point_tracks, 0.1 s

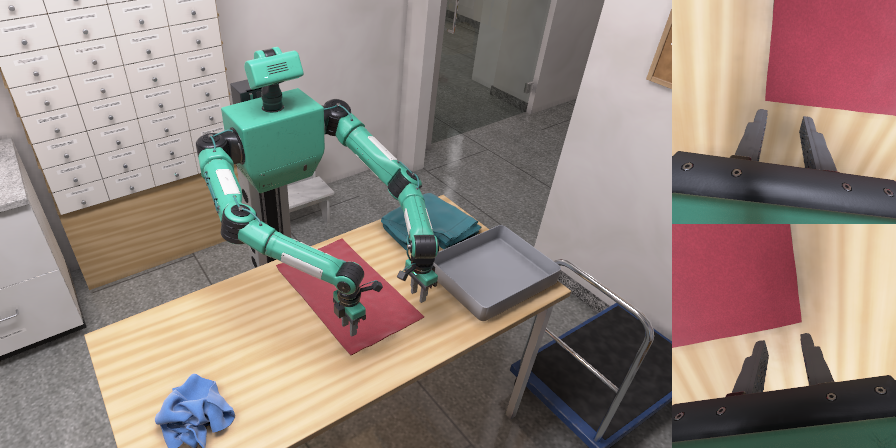R 41 316 1646, 2 79 62, 52 52 -68, 35. L 270 230 1759, 1 78 63, -51 -53 67, 36. Base. Camera 1369, -1 -79 -62
0: (348.2, 298.7, 1.572)
1: (343.5, 320.3, 1.665)
2: (353.2, 332.1, 1.627)
10: (420.7, 266.6, 1.684)
11: (412.3, 288.0, 1.778)
12: (422.8, 298.6, 1.740)
base: (0.000, 0.000, 0.000)

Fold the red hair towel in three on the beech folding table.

0: (348.2, 303.0, 1.582)
1: (343.5, 324.2, 1.675)
2: (353.1, 336.0, 1.637)
10: (420.3, 270.6, 1.694)
11: (411.9, 291.7, 1.788)
12: (422.4, 302.2, 1.751)
